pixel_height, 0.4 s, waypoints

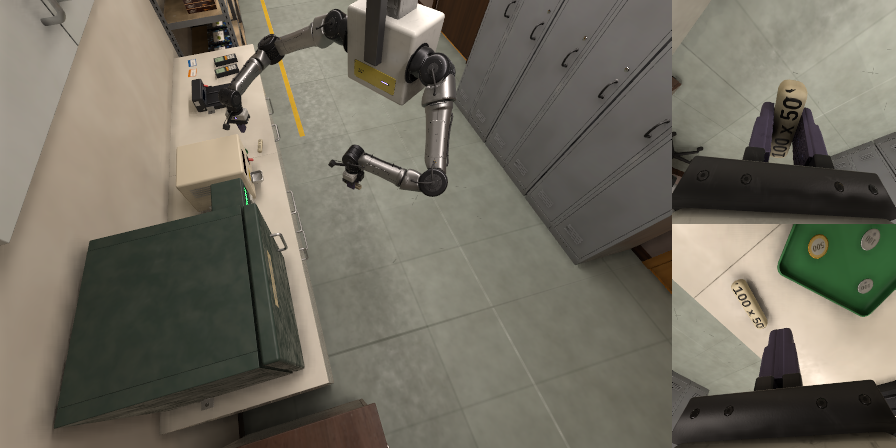R -503 965 1106, 1 100 0, -99 1 12, 0. L 38 1026 793, 0 100 0, 55 0 83, 23. Base. Camera 1161, -3 87 49, 100 4 0

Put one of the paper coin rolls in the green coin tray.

R245129188500495500540 L352182136500500500477 B500500500
